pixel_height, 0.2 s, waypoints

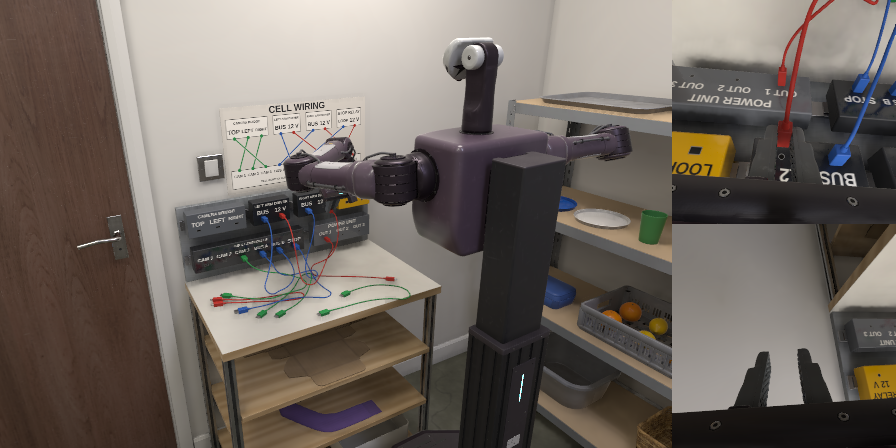R 437 580 1699, -50 65 58, -76 0 -65, 26. L -31 577 1637, -25 85 46, -88 0 -47, 12. Base. Camera 792, -1 36 93, 100 2 0

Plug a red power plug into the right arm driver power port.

R454201212500500500500 L329208215500500500488 B500500500
